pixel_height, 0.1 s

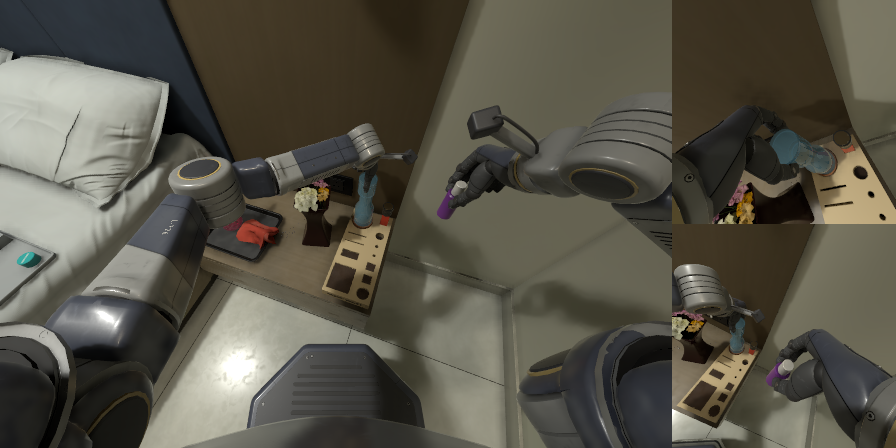R 215 328 297, -24 97 8, 31 0 95, 20, tips 16 29 125, 23 64 126, 6 65 125, -10 43 56, -22 42 51. L 94 520 530, 2 100 1, -17 1 -99, 48, tips 15 -15 124, 23 -78 126, 7 -77 125, -10 -43 56, -22 -42 51. Base. Head 0 54. Camera 760, 0 82 58, 100 0 0

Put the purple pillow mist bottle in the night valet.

R455194432500500500485t501520494i498490497m500491496r500500500l501499501 L367180237500500500485t503478496i499512498m499510498r500500500l500500500 B500500500
